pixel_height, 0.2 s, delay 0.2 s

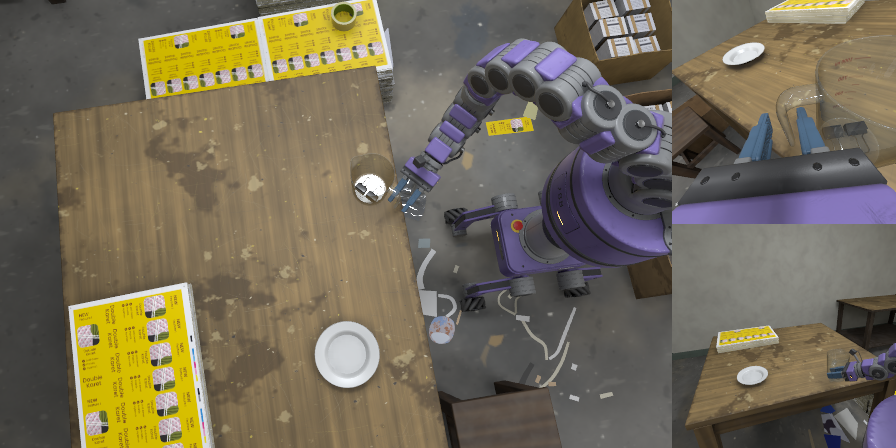R 170 1475 380, -57 43 -70, -78 0 63, 36. Base. Camera 1561, 0 98 21, 100 0 0

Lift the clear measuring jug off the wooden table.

R398202086500500500464 B500500500
